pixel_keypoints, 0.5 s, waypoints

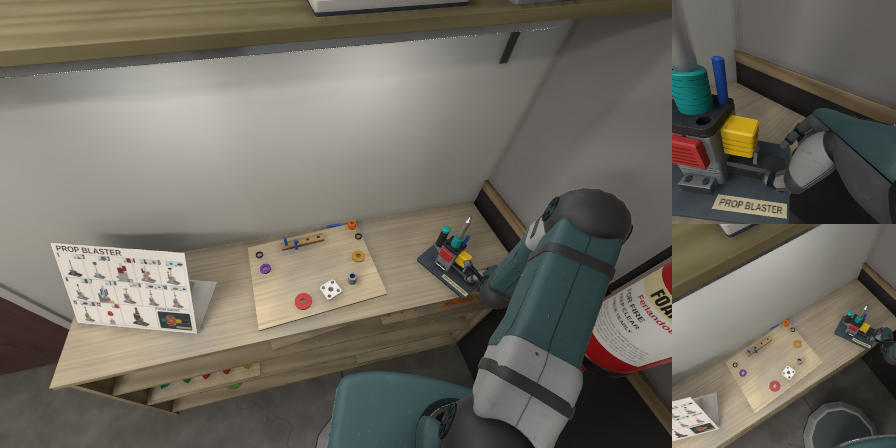R 459 170 967, -20 21 96, 91 -32 26, 25, tips 15 19 125, 15 74 126, 7 44 74. Base. Head 11 51. Camera 927, 0 -63 -78

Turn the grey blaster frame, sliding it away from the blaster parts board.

R660579525630584523638578521t500500500i500500500m500500500 B500500500
